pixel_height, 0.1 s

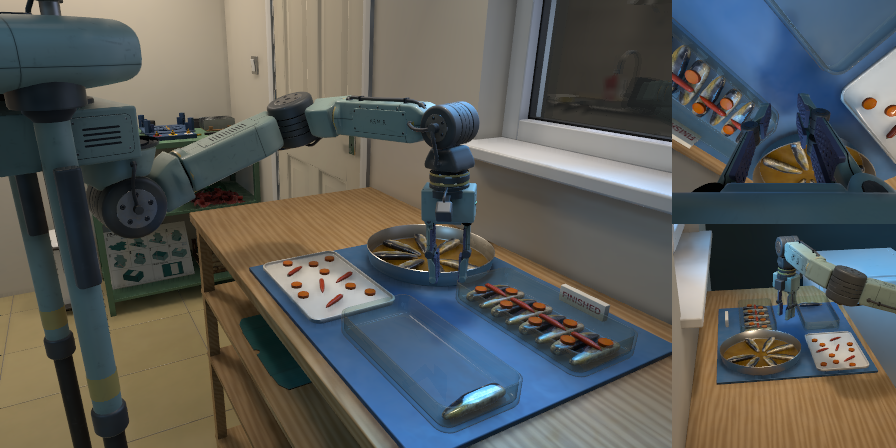R 194 366 789, 6 100 -3, -95 7 31, 33. Base. Camera 451, 0 34 94, 100 0 0

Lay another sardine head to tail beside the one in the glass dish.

R444256086501480503500 B500500500
